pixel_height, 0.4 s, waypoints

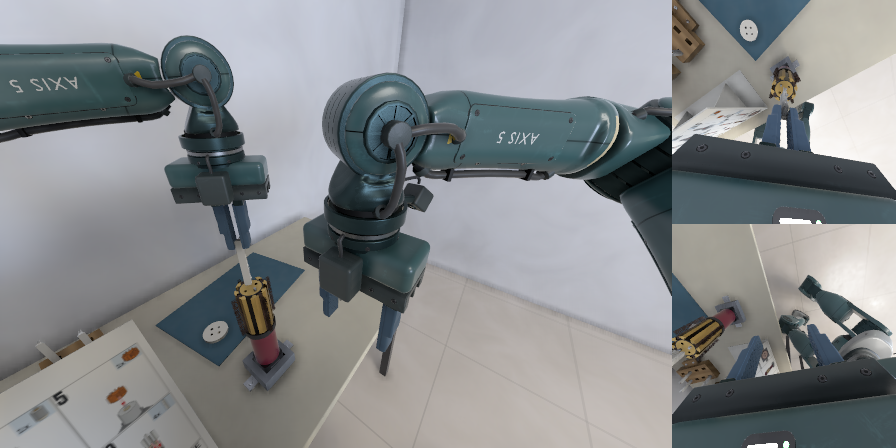R 23 227 174, -1 100 0, 80 1 -60, 64. L -149 189 286, -1 100 0, 99 1 16, 10. Base. Head -9 29. Camera 530, 0 49 87, 100 0 0

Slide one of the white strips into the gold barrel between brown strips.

R355318304 L242232337500501500490 B500500500
